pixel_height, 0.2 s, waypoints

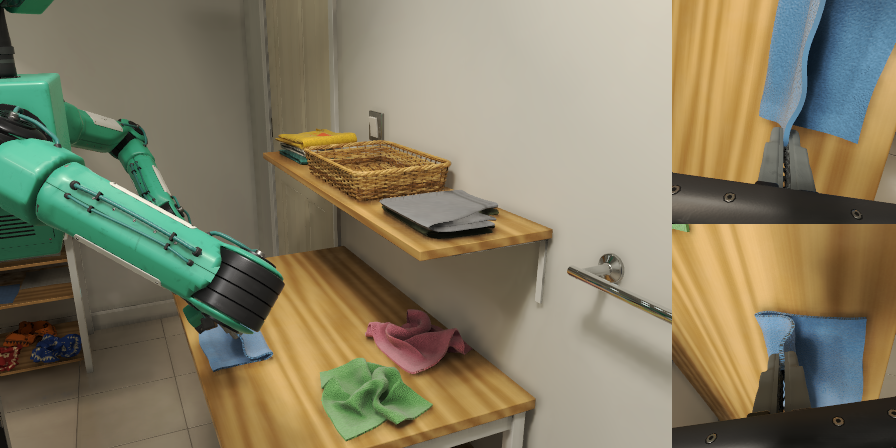R -231 595 1133, 35 84 42, -81 49 -32, 3. L -326 594 1385, 51 86 1, -81 49 -33, 3. Base. Camera 679, -1 30 95, 100 2 0

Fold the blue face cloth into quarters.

R228339066504499490501 L208291067504500490497 B500500500
